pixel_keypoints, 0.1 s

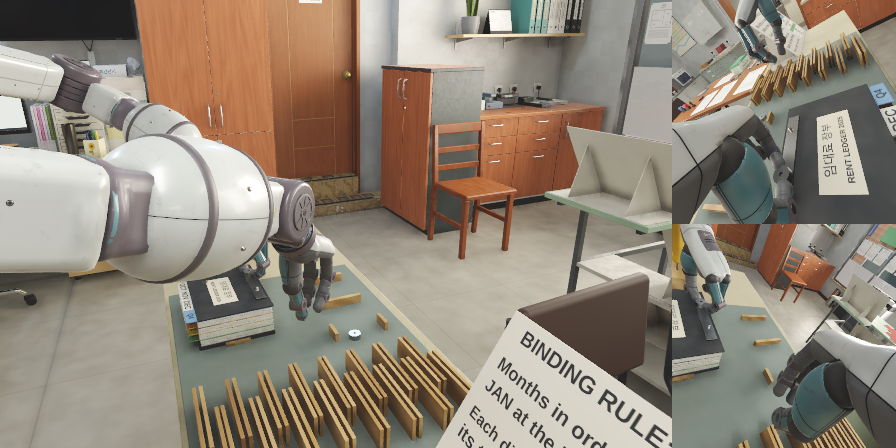R -50 138 832, -2 92 40, 46 -34 82, 14, tips 21 41 153, 33 75 154, 9 75 154. L -193 117 1110, 6 95 31, -74 -17 65, 8, tips 25 -37 133, 26 -76 136, 9 -56 78. Base. Camera 1351, -2 -94 -34

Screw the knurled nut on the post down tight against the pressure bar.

R470524500i500500500m500500500 L409500498412573496416577498t501484493i503516492m500500500 B500500500
